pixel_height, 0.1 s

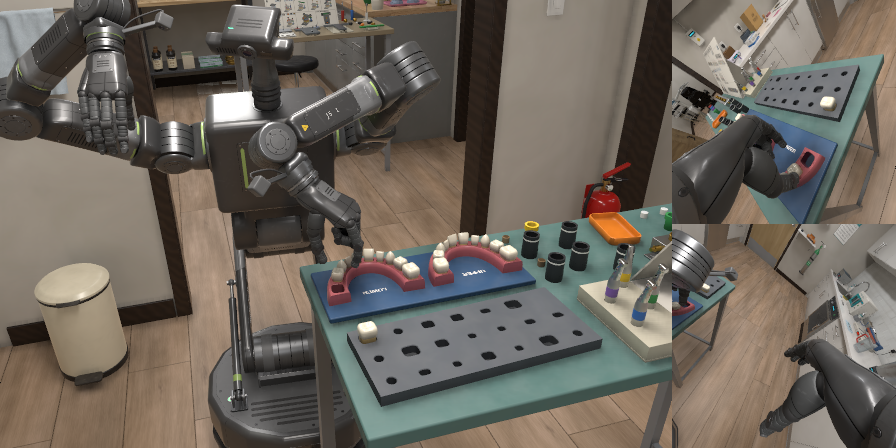R -375 330 972, 0 100 0, 15 0 -99, 96, tips 15 -12 123, 21 106 124, 4 106 125, -13 107 122, -28 104 102. L -16 531 870, 4 100 0, -95 4 32, 27, tips 15 -18 124, 16 -76 126, 6 -44 69, -10 -41 63, -21 -39 56. Base. Camera 617, -2 47 88, 100 4 0

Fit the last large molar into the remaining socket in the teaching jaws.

R125134286500500500500t500500500 L345267089500531501501t500501500i500500500m500500505r500500502l500500502 B500500500
